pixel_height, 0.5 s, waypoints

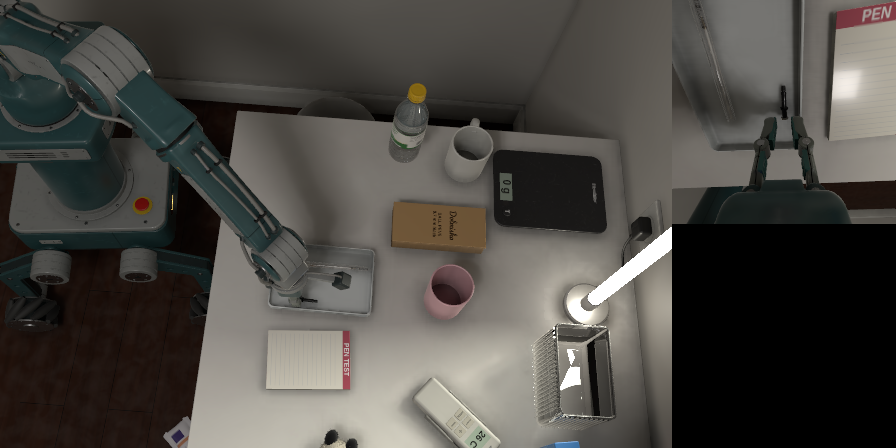R -36 1201 376, 11 99 -1, -8 -1 -100, 16. Base. Camera 1239, 3 92 39, 100 -3 0

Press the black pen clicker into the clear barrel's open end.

R298296017500503500500 B500500500
